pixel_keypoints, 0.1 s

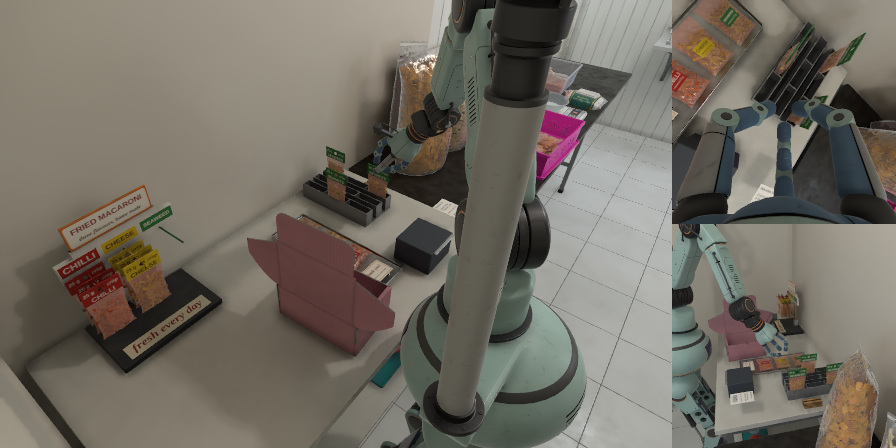R 125 -161 1226, -49 43 75, 50 -57 65, 22, tips 0 -19 147, 16 10 147, -17 10 146. Base. Camera 837, 1 -78 -62

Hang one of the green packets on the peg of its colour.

R581372521553411526559403520t500500500i501501500m501501500 B500500500
